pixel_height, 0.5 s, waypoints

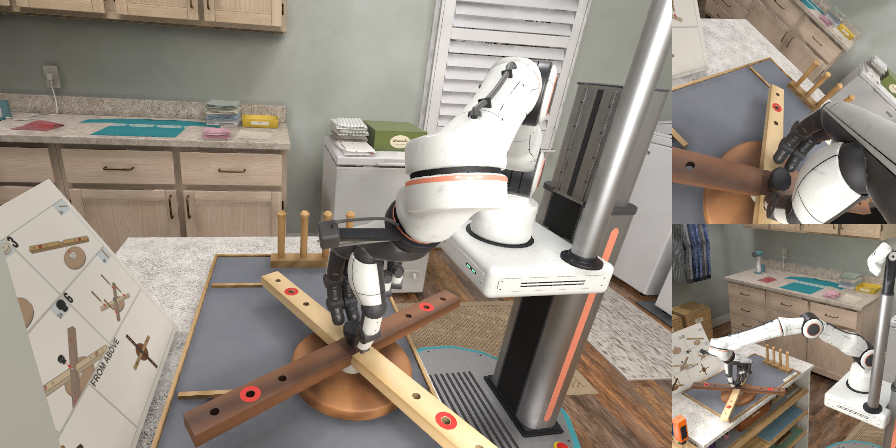R 47 349 465, 0 100 0, -34 0 94, 41, tips 21 36 176, 33 98 177, 9 98 178, -14 58 90, -30 56 82. Camera 448, 2 39 92, 100 -6 0

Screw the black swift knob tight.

R352324099500436500500t500500500i500499501m500499500r500499503l500500503
